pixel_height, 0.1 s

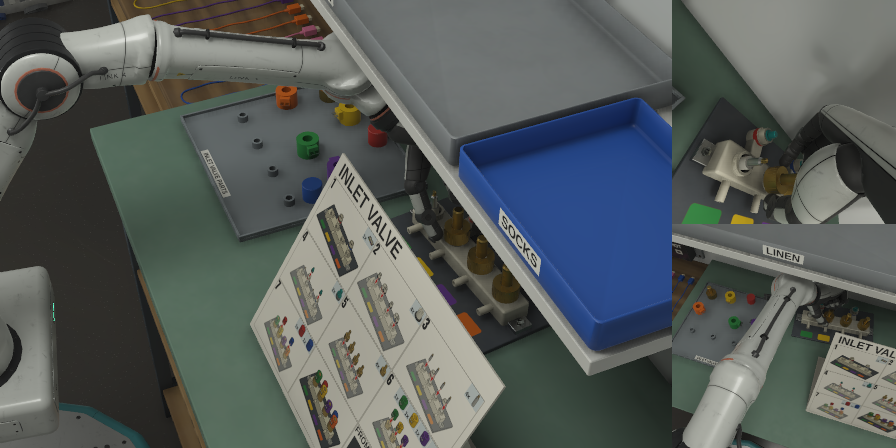R 150 1064 1156, 12 89 -45, 97 -2 23, 26, tips 21 33 177, 22 98 178, 9 61 99, -15 58 86, -31 57 78. Base. Camera 1130, -2 68 74, 100 3 0

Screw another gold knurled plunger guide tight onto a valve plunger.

R456224065501474500498t500502500i500499500m500500503r501497505l501499506 B500500500
